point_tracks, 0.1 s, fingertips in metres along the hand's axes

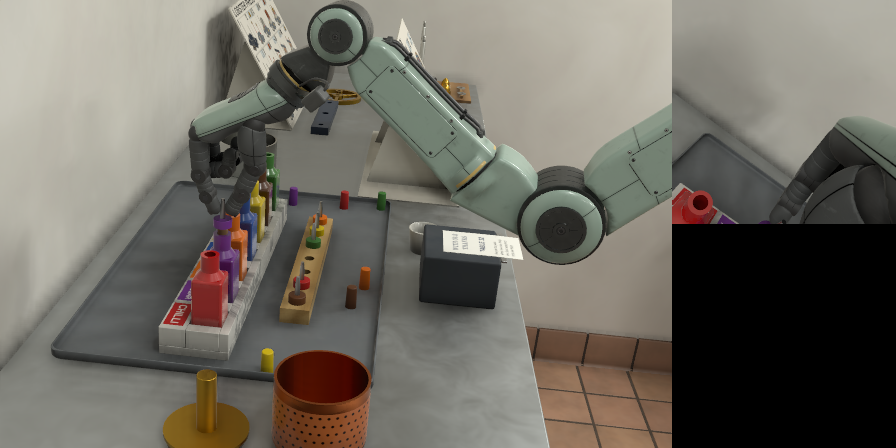R -144 -28 1097, -12 91 40, -99 -15 5, 0, tips 19 44 148, 22 66 150, 8 53 81, -13 50 72. Base. Camera 594, 6 -91 -40
0: (228.0, 110.3, 1.048)
1: (229.4, 201.9, 1.096)
2: (214.1, 199.6, 1.097)
3 thumb: (0.019, 0.044, 0.148)
4 index: (0.022, 0.066, 0.150)
5 middle: (0.008, 0.053, 0.081)
6 ring: (-0.013, 0.050, 0.072)
base: (0.000, 0.000, 0.000)

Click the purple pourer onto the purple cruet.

0: (227.7, 116.4, 1.051)
1: (229.2, 207.4, 1.099)
2: (213.5, 205.0, 1.100)
3 thumb: (0.020, 0.047, 0.147)
4 index: (0.023, 0.063, 0.149)
